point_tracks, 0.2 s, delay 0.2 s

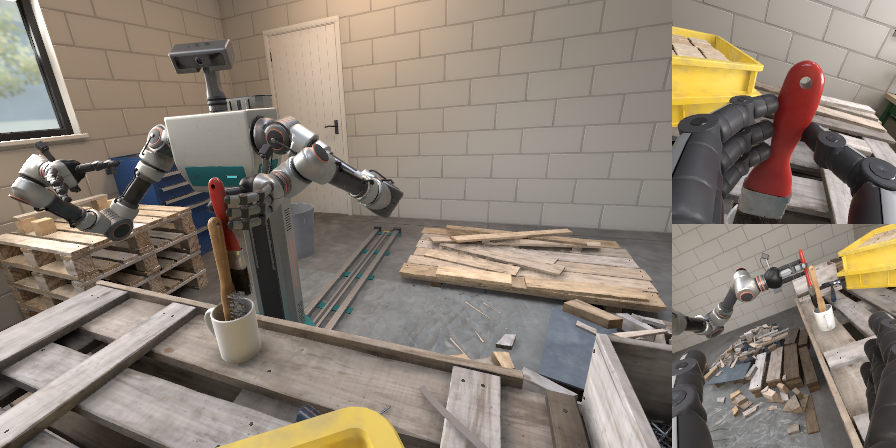R -653 -124 871, 90 14 -42, -42 58 -70, 126, tips 0 -75 145, 23 74 147, 0 74 147, -23 74 147. L -192 -26 578, -37 35 -86, -92 -24 30, 21, tips 0 23 144, 23 -13 146, 0 -15 146, -23 -17 146. Camera 434, -8 -94 -33
0: (62.0, 172.4, 0.921)
1: (111.8, 163.2, 0.922)
2: (59.7, 190.3, 0.820)
3: (0.000, -0.075, 0.145)
4: (0.023, 0.074, 0.147)
5: (0.000, 0.074, 0.147)
6: (-0.023, 0.074, 0.147)
10: (263.5, 189.9, 0.681)
11: (215.8, 205.5, 0.584)
12: (235.0, 210.7, 0.572)
13: (0.000, 0.023, 0.144)
14: (0.023, -0.013, 0.146)
15: (0.000, -0.015, 0.146)
16: (-0.023, -0.017, 0.146)

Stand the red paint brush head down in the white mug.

0: (61.9, 172.5, 0.921)
1: (111.7, 163.3, 0.922)
2: (59.6, 190.4, 0.820)
10: (261.7, 204.7, 0.686)
11: (217.8, 223.1, 0.586)
12: (230.2, 226.6, 0.578)
13: (0.000, -0.006, 0.130)
14: (0.023, 0.005, 0.138)
15: (0.000, 0.001, 0.140)
16: (-0.023, -0.003, 0.140)
